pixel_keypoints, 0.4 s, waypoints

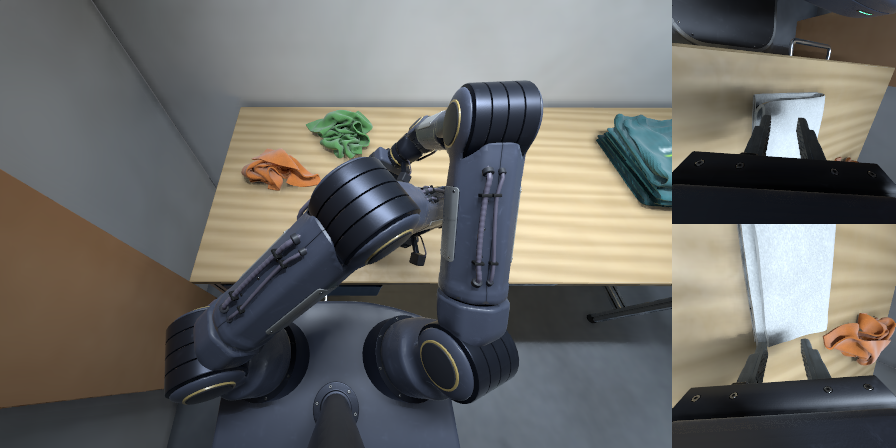R 100 -129 792, -54 41 73, -84 -26 -48, 42. L 90 58 686, -54 41 73, -84 -27 -47, 32. Base. Head 0 60. Camera 1496, 0 -49 -87

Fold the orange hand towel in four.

R549376403545421427526424442 L519473399496510447520513425 B500500500 E500499
